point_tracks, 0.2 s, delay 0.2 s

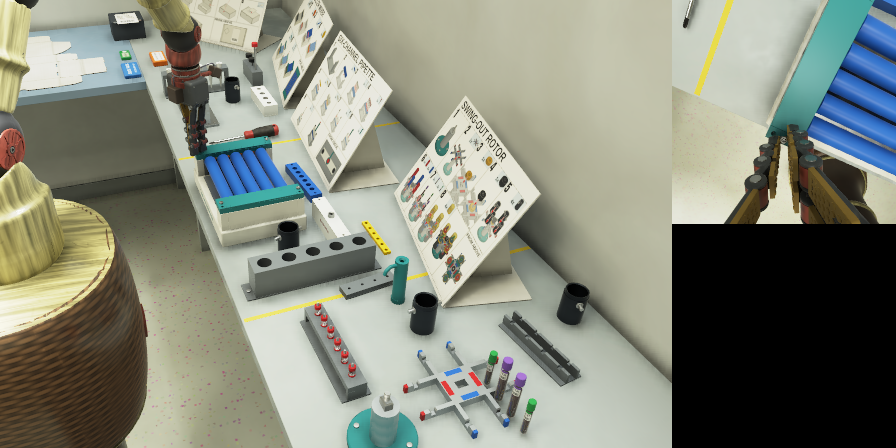R -342 -192 1547, -2 81 59, 76 39 -51, 8. Base. Camera 886, 3 -81 -59
0: (188.4, 98.3, 1.476)
1: (190.4, 142.1, 1.554)
2: (197.9, 145.9, 1.540)
base: (0.000, 0.000, 0.000)

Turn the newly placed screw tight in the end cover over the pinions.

0: (187.6, 97.3, 1.481)
1: (195.0, 140.1, 1.562)
2: (191.6, 145.4, 1.541)
